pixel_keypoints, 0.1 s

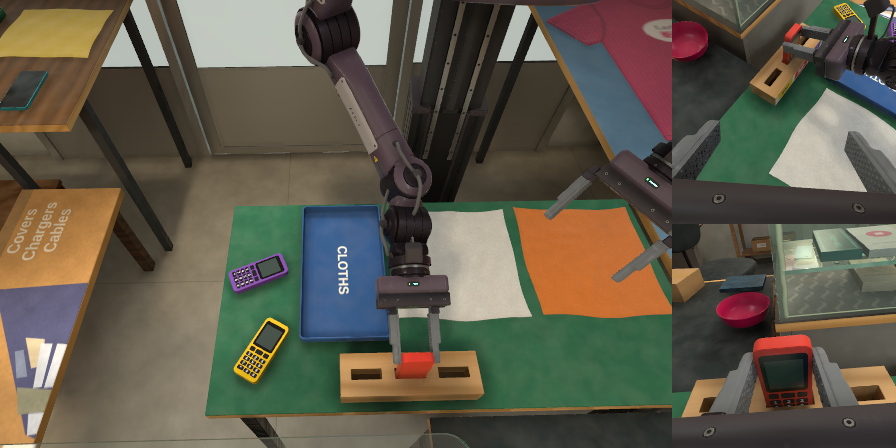R 123 202 657, 2 96 -28, -100 2 -1, 47. L 352 25 602, -59 70 40, -51 -71 49, 110. Base. Camera 1539, 0 -57 -82

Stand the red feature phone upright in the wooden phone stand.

R573580501603693502553696502 L823430500712477500786577500 B500500500
